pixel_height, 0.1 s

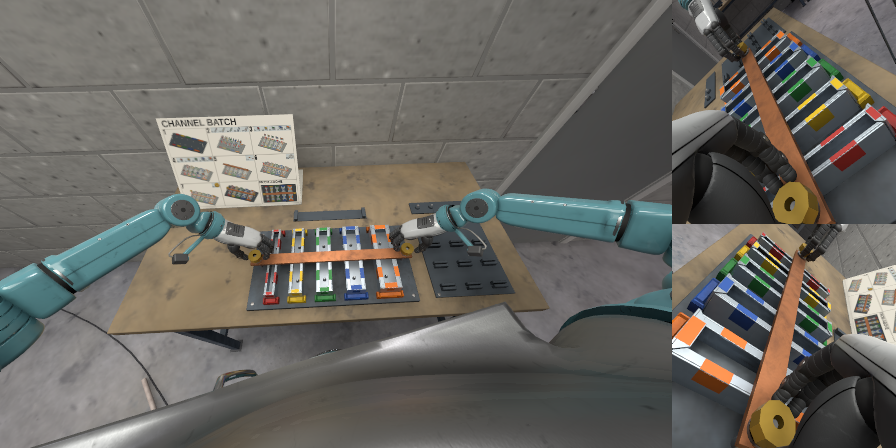R 204 563 310, 1 100 0, -98 1 19, 40, tips 15 19 125, 21 74 126, 4 74 126. L -224 561 285, -1 100 0, -99 -1 -13, 38, tips 15 -20 124, 21 -73 125, 4 -74 126. Base. Head -15 55. Camera 638, 0 82 57, 100 0 0

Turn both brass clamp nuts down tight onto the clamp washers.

R406247076500459501501t500500500i500500500m500500500 L254255077500461500499t500500500i500500500m500501500 B500500500
